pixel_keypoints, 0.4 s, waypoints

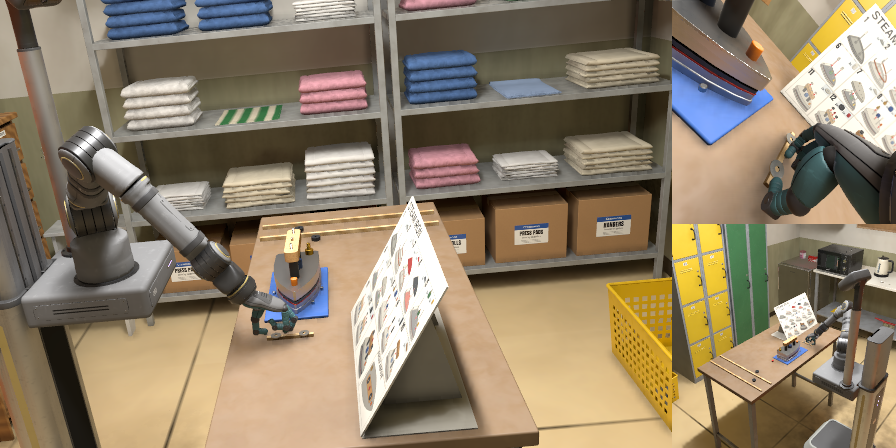R -127 234 1412, 9 93 36, 100 -9 -2, 18, tips 14 18 90, 14 61 92, 5 37 62. Base. Camera 728, -9 -93 -36

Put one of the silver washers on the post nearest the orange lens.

R432593502429670502450667502t500499500i500500500m499500500 B500500500
